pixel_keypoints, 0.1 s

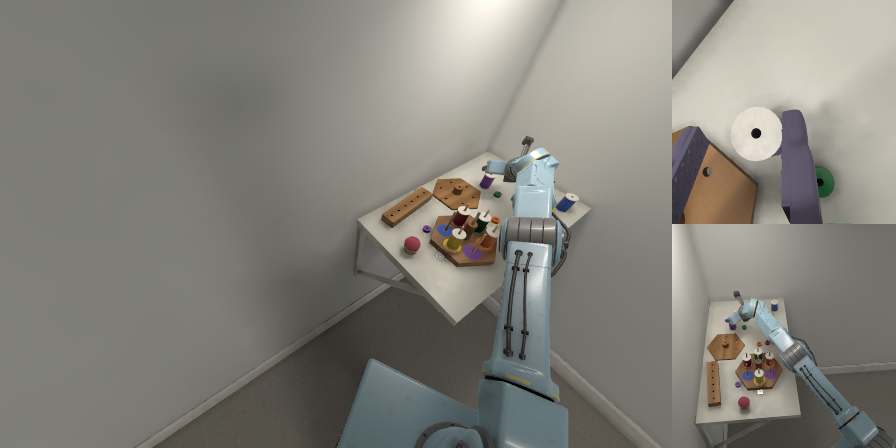R 588 -190 914, 14 -15 98, 98 14 -12, 51. Base. Camera 655, 0 -65 -76

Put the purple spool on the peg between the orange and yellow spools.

R681416505653418505674421505 B500500500
